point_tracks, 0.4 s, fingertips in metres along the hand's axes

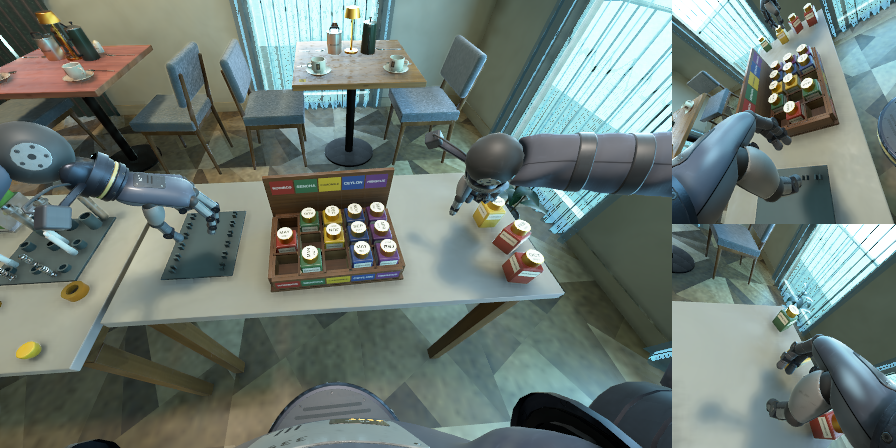R 286 -48 578, -3 59 81, 69 -57 44, 42, tips 15 18 124, 24 75 126, 7 76 125, -10 40 66, -21 39 60. L -270 13 478, 0 64 77, -90 34 -28, 42, tips 15 -18 125, 24 -75 125, 7 -76 126, -10 -40 66, -21 -39 60. Base. Head -5 51. Camera 552, 0 -63 -77
0: (486.3, 161.1, 0.481)
1: (452.8, 209.7, 0.565)
2: (465.6, 195.1, 0.592)
3 thumb: (0.015, 0.018, 0.124)
4 index: (0.024, 0.075, 0.126)
5 middle: (0.007, 0.076, 0.125)
6 ring: (-0.010, 0.040, 0.066)
7 little: (-0.021, 0.039, 0.060)
10: (158.6, 181.4, 0.385)
11: (175.3, 235.5, 0.469)
12: (210.0, 224.1, 0.486)
13 thumb: (0.015, -0.018, 0.125)
14 index: (0.024, -0.075, 0.125)
15 middle: (0.007, -0.076, 0.126)
16 ring: (-0.010, -0.040, 0.066)
17 little: (-0.021, -0.039, 0.060)
base: (0.000, 0.000, 0.000)
head: (-0.086, 0.887)

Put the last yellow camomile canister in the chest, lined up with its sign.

0: (521.1, 153.6, 0.510)
1: (485.6, 201.8, 0.591)
2: (496.5, 188.3, 0.619)
3 thumb: (0.014, 0.018, 0.124)
5 middle: (0.007, 0.075, 0.125)
6 ring: (-0.010, 0.041, 0.066)
10: (158.5, 181.3, 0.385)
11: (175.2, 235.4, 0.469)
12: (209.9, 223.9, 0.486)
14 index: (0.024, -0.074, 0.125)
head: (-0.084, 0.885)
